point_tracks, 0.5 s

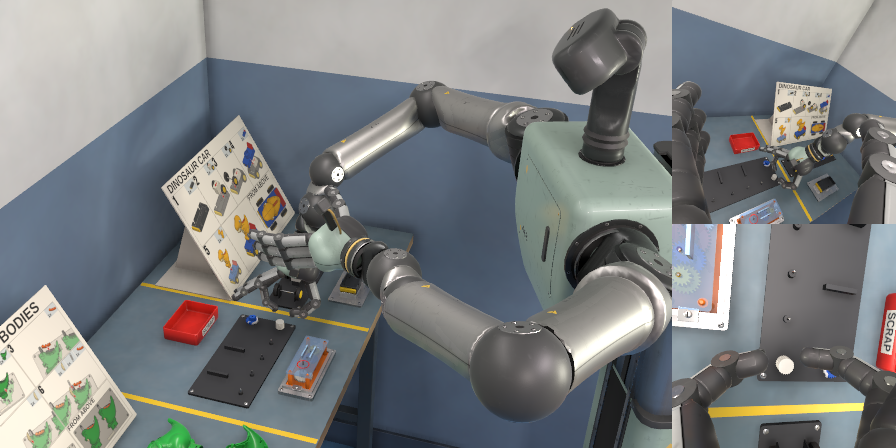R -111 187 1766, -31 94 15, -95 -31 -5, 23, tips 0 -21 129, 23 102 129, 0 20 131, -23 103 129. L -62 -7 1348, -61 -34 71, 74 -58 36, 126, tips 0 76 145, 23 -74 147, 0 -74 147, -23 -74 147. Camera 1118, 2 -86 -50
0: (299.4, 259.3, 1.748)
1: (291.6, 316.1, 1.767)
2: (271.8, 309.7, 1.765)
3: (0.000, -0.021, 0.129)
4: (0.023, 0.102, 0.129)
5: (0.000, 0.020, 0.131)
6: (-0.023, 0.103, 0.129)
10: (342.9, 245.9, 1.262)
11: (330.0, 192.8, 1.374)
12: (260.9, 245.4, 1.322)
13: (0.000, 0.076, 0.145)
14: (0.023, -0.074, 0.147)
15: (0.000, -0.074, 0.147)
16: (-0.023, -0.074, 0.147)

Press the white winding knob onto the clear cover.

0: (298.0, 258.4, 1.778)
1: (285.5, 315.2, 1.777)
2: (269.2, 306.8, 1.797)
3: (0.000, -0.022, 0.129)
4: (0.023, 0.103, 0.129)
10: (342.9, 246.0, 1.263)
11: (330.0, 192.8, 1.374)
12: (260.9, 245.4, 1.322)
